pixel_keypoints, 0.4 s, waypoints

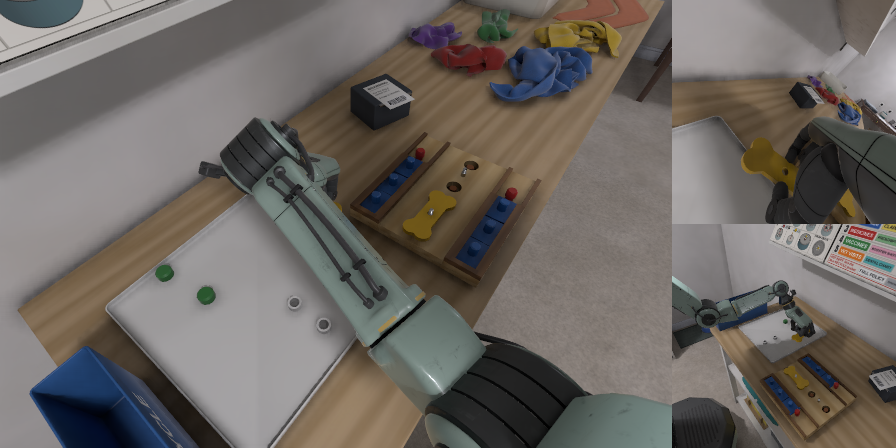R -51 -23 656, 3 63 77, 37 -73 58, 19, tips 23 30 129, 23 82 130, 8 54 76, -14 51 67. Base. Camera 573, -3 -63 -78

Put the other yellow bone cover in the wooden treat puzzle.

R531373543529456544528443531t500504499i500494498m500499501r500500500 B500500500
